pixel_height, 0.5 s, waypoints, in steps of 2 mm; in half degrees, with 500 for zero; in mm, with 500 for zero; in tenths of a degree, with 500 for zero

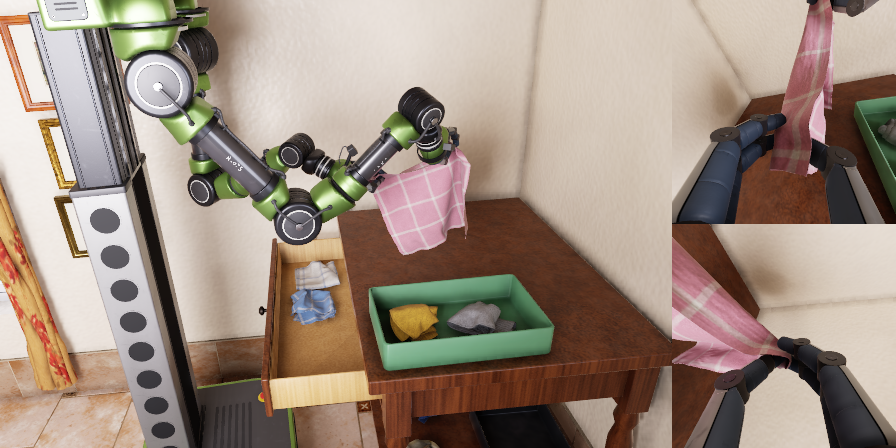R 262 383 1208, 50 28 82, 17 -96 23, 0, tips 0 -5 146, 12 2 147, -12 5 147. L 93 480 1254, 89 30 33, 21 38 -90, 0, tips 0 -1 139, 12 -6 144, -12 -6 143. Base. Camera 1542, -2 43 90, 100 5 0

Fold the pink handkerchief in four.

R444157562476483490500t500517491i500487494m500486493 L367182528483503517500t500485490i500518491m500517492 B500500500
